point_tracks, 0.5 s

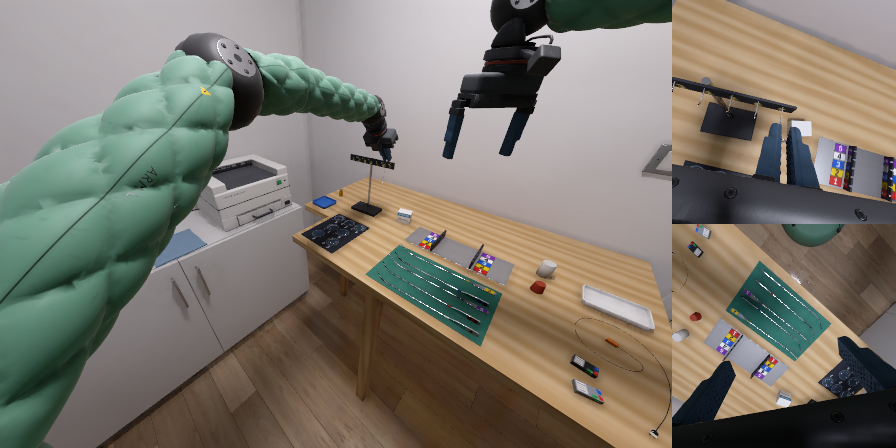R 269 -139 423, 0 84 54, -99 9 -13, 110. L 198 -258 867, 42 49 76, 76 26 -59, 8. Camera 527, 0 -84 -54
0: (502.6, 72.7, 0.359)
1: (507.9, 147.7, 0.431)
2: (445.5, 150.7, 0.415)
10: (377.4, 131.6, 0.775)
11: (389.3, 156.7, 0.858)
12: (382.9, 156.1, 0.875)

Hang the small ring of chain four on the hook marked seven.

0: (501.2, 72.8, 0.360)
1: (506.7, 147.6, 0.433)
2: (444.5, 150.6, 0.416)
10: (378.2, 131.7, 0.777)
11: (389.3, 156.7, 0.862)
12: (383.0, 156.1, 0.878)
